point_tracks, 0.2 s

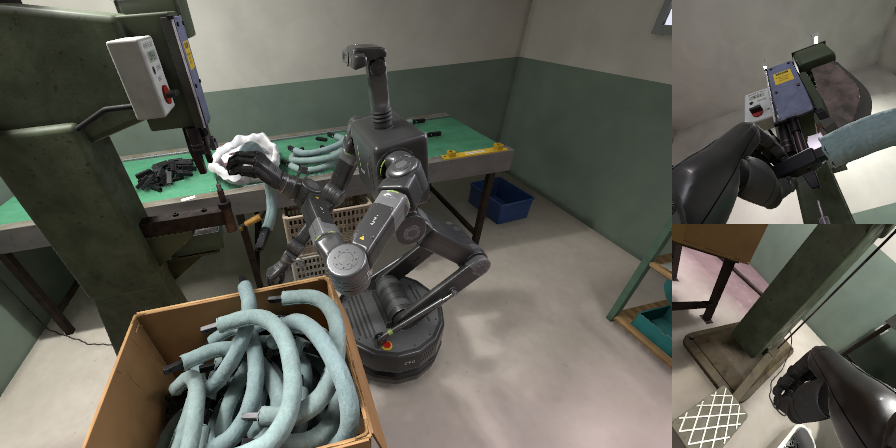R -280 303 1501, -8 87 49, -85 20 -49, 0, tips 15 41 124, 21 51 126, 4 50 125, -13 51 122, -28 53 110. L -290 -165 919, -98 4 17, 15 71 69, 15, tips 16 -31 124, 18 -60 124, 3 -62 125, -12 -64 122, -28 -58 109. Base. Camera 1494, -7 -82 -57
0: (275.1, 267.2, 1.443)
1: (277.3, 287.0, 1.506)
2: (273.3, 288.3, 1.497)
3: (0.015, 0.041, 0.124)
4: (0.021, 0.051, 0.126)
5: (0.004, 0.050, 0.125)
6: (-0.013, 0.051, 0.122)
7: (-0.028, 0.053, 0.110)
10: (273.8, 162.3, 0.899)
11: (236.1, 170.4, 0.931)
12: (231.7, 160.4, 0.907)
13: (0.016, -0.031, 0.124)
14: (0.018, -0.060, 0.124)
15: (0.003, -0.062, 0.125)
16: (-0.012, -0.064, 0.122)
17: (-0.028, -0.058, 0.109)
base: (0.000, 0.000, 0.000)

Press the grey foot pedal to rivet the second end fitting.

0: (275.1, 267.1, 1.443)
1: (277.4, 287.0, 1.507)
2: (273.3, 288.2, 1.497)
3: (0.015, 0.044, 0.123)
4: (0.021, 0.048, 0.124)
5: (0.004, 0.049, 0.125)
6: (-0.013, 0.052, 0.121)
10: (273.6, 162.0, 0.898)
11: (235.2, 168.1, 0.926)
12: (232.6, 162.4, 0.912)
13: (0.020, -0.076, 0.099)
14: (0.019, -0.041, 0.116)
15: (0.005, -0.046, 0.117)
16: (-0.012, -0.056, 0.119)
base: (0.000, 0.000, 0.001)
